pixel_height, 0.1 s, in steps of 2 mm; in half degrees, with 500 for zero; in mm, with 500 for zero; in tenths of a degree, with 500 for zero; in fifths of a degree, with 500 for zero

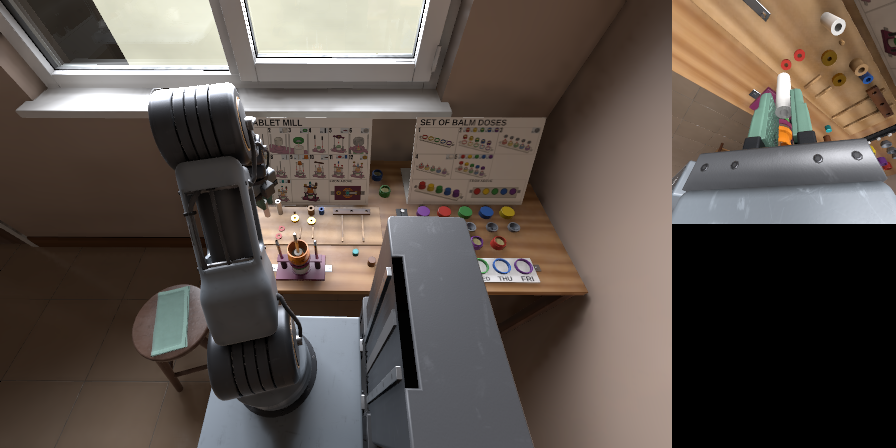R -213 640 542, 0 100 1, 59 -1 81, 17. Base. Head -89 54. Camera 1547, 0 81 58, 100 0 0

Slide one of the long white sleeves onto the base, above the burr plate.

R264206468499500500493 B500500500
